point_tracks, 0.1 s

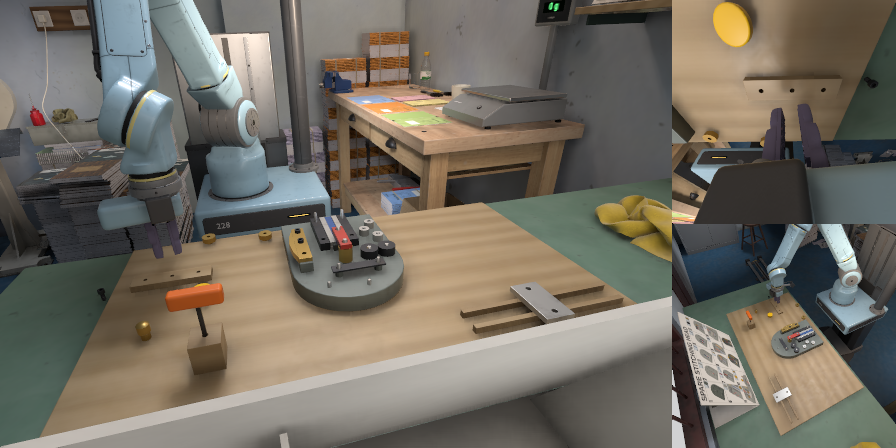R -252 34 578, 4 90 44, -91 22 -36, 15. Camera 349, -4 -90 -44
0: (151.1, 170.6, 0.525)
1: (183.1, 242.5, 0.584)
2: (159.3, 247.9, 0.572)

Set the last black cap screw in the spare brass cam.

0: (121.0, 176.7, 0.519)
1: (155.3, 246.9, 0.584)
2: (132.7, 256.3, 0.561)
